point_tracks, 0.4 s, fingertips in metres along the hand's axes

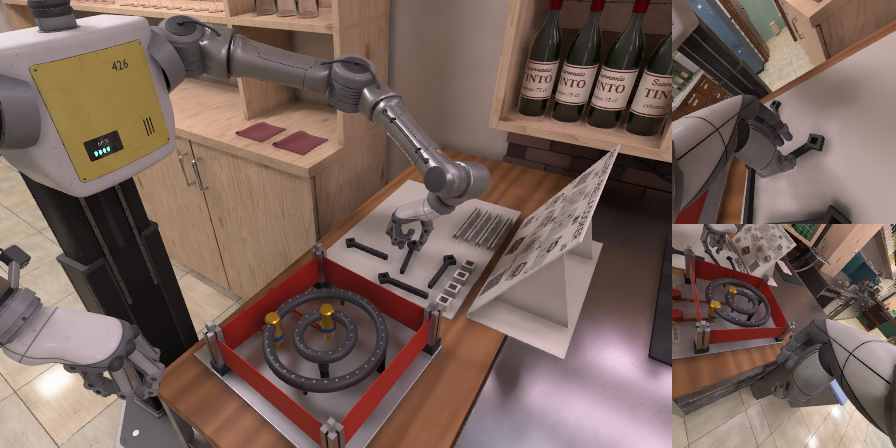R -268 204 524, 5 82 57, 100 -6 0, 32, tips 15 27 134, 26 76 135, 7 75 135, -11 43 71. L 180 48 1003, 5 81 58, 92 19 -35, 22, tips 15 -31 134, 26 -70 136, 7 -70 135, -11 -44 71. Base. Camera 676, -5 -82 -58
0: (87.2, 318.9, 0.456)
1: (103.9, 384.7, 0.524)
2: (145.0, 382.2, 0.524)
3 thumb: (0.015, 0.027, 0.134)
4 index: (0.026, 0.076, 0.135)
5 middle: (0.007, 0.075, 0.135)
6 ring: (-0.011, 0.043, 0.071)
10: (412.0, 201.0, 0.934)
11: (417.5, 244.4, 0.996)
12: (400.4, 240.7, 1.011)
13 thumb: (0.015, -0.031, 0.134)
14 index: (0.026, -0.070, 0.136)
15 middle: (0.007, -0.070, 0.135)
16 ring: (-0.011, -0.044, 0.071)
base: (0.000, 0.000, 0.000)

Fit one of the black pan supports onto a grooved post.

0: (87.2, 318.9, 0.456)
1: (103.7, 384.7, 0.524)
2: (145.1, 382.3, 0.524)
3 thumb: (0.014, 0.026, 0.134)
4 index: (0.026, 0.076, 0.136)
5 middle: (0.007, 0.076, 0.136)
6 ring: (-0.011, 0.044, 0.071)
10: (411.5, 207.6, 0.945)
11: (417.0, 250.2, 1.007)
12: (400.1, 246.5, 1.022)
13 thumb: (0.016, -0.031, 0.134)
